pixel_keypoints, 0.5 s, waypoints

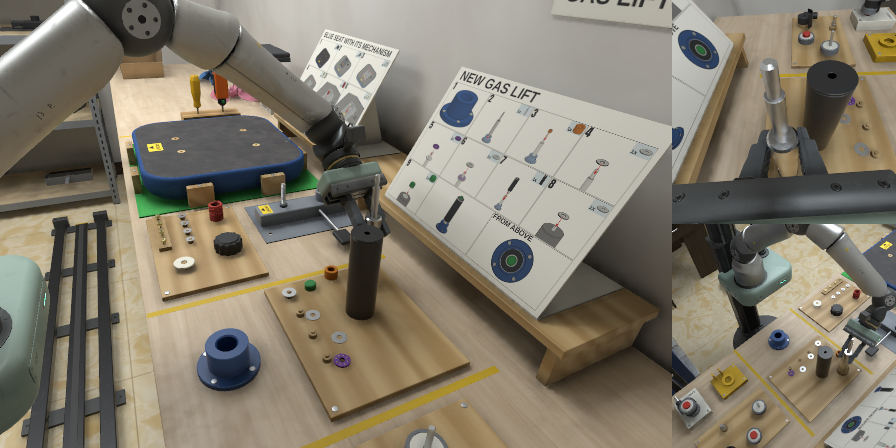R 65 14 728, 39 88 -28, -85 23 -47, 27. Camera 1257, 4 -86 -50

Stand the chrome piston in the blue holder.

R501385457535475446526478463
